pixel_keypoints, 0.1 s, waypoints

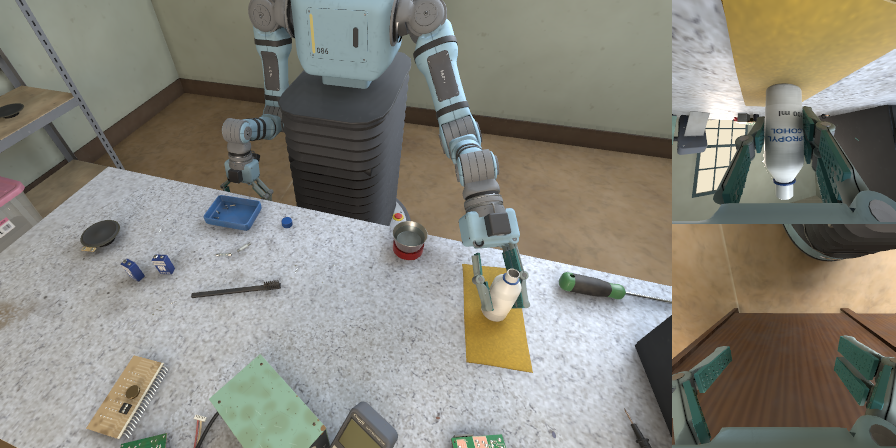R -267 -57 1077, -2 81 58, 94 21 -26, 120. L 275 123 590, 9 97 -24, 100 -9 2, 40. Camera 1334, -4 -69 -72

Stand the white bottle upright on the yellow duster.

R406417498391464499432477499 L650505500691606501635613500
